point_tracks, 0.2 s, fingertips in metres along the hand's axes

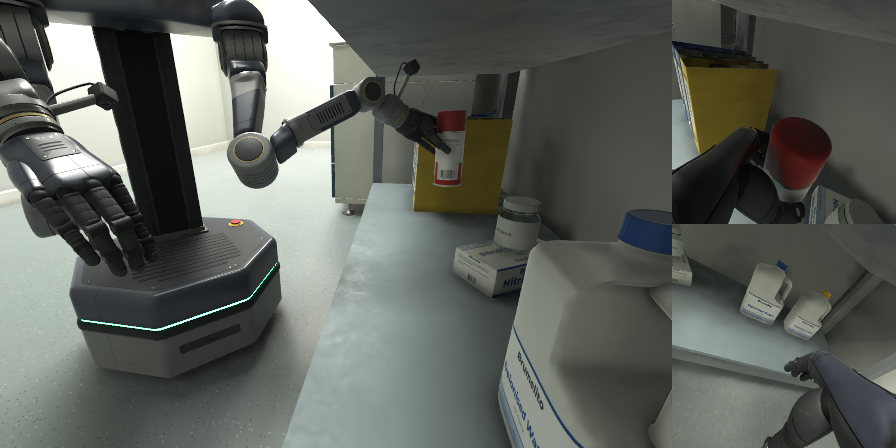R -255 27 371, 14 91 38, 84 9 -53, 96, tips 15 -12 123, 21 106 124, 4 106 125, -13 107 122, -28 104 102. L 277 -187 770, 65 74 -18, -56 31 -77, 59, tips 15 -10 125, 20 -83 125, 3 -84 126, -13 -81 121, -28 -79 110. Camera 374, -1 -93 -36
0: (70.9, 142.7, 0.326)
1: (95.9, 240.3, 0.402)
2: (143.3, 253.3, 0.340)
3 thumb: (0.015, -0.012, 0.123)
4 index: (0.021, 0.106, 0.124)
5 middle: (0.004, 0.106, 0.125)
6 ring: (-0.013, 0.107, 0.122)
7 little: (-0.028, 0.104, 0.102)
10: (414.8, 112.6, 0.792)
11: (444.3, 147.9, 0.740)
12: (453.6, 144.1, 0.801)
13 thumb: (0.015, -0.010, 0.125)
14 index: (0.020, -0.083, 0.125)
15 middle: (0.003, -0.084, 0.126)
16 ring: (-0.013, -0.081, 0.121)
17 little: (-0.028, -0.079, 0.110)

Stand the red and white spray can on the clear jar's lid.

0: (70.7, 142.6, 0.326)
1: (95.9, 240.3, 0.402)
2: (143.3, 253.2, 0.340)
10: (434.3, 107.7, 0.760)
11: (463.4, 144.1, 0.705)
12: (474.3, 141.4, 0.749)
13 thumb: (0.016, -0.040, 0.120)
14 index: (0.020, -0.065, 0.123)
15 middle: (0.004, -0.074, 0.124)
16 ring: (-0.013, -0.077, 0.121)
